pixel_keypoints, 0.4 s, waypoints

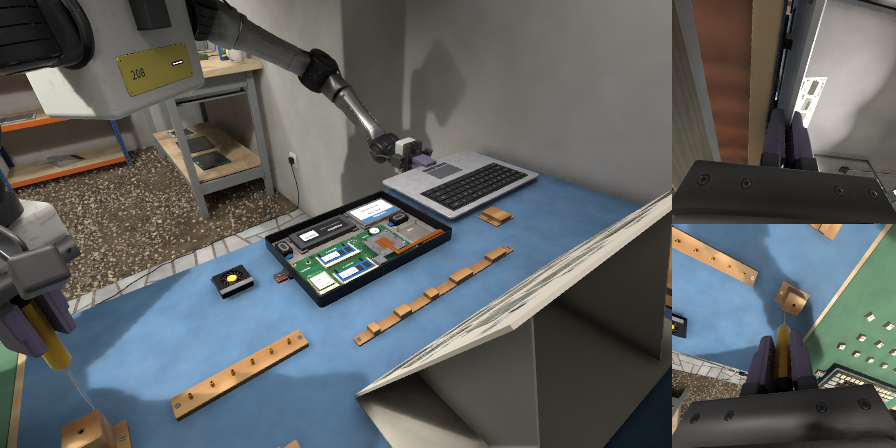R -260 91 310, 8 86 51, -32 50 -80, 16. L 244 -154 943, 55 42 -72, -6 -84 -54, 5. Base. Camera 406, -7 -84 -54

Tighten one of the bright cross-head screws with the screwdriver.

R267409680315567625315583675 L560393500591407502590416498 B500500500
